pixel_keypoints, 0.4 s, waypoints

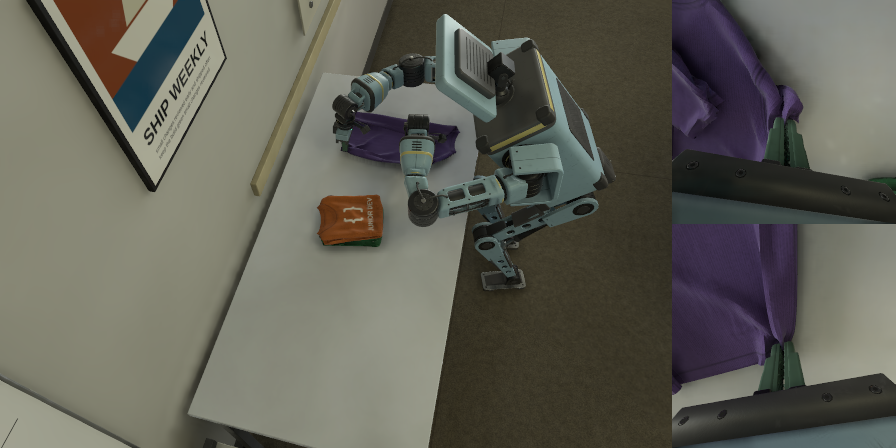R 37 -298 2135, 2 57 82, -26 80 -55, 4. L 296 -223 2021, 10 53 84, -26 83 -49, 3. Base. Camera 1638, -10 -55 -83

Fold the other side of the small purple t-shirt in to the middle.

R509344500510374500508383497 L582358493581393495581388493 B500500500
